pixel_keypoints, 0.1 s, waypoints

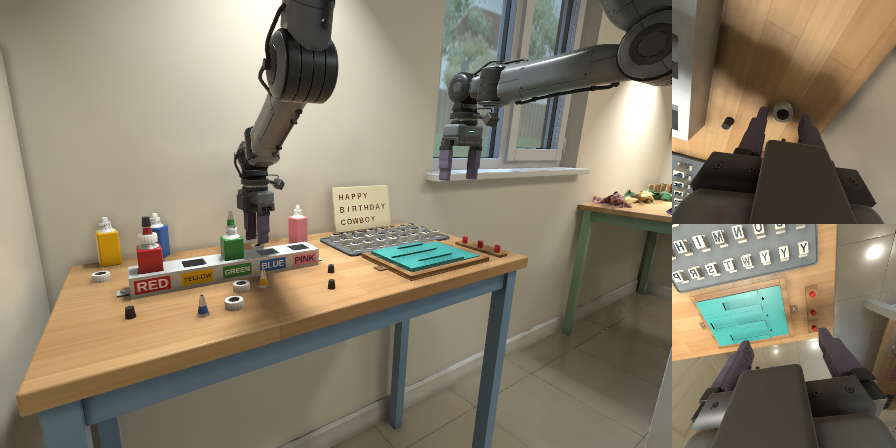R 315 -126 865, -2 97 22, 85 -10 51, 94. L -207 33 882, -2 97 22, -72 -17 67, 45. Base. Camera 269, 2 -97 -22

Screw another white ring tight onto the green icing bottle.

R625353500 L419463506415526505428533505 B500500500
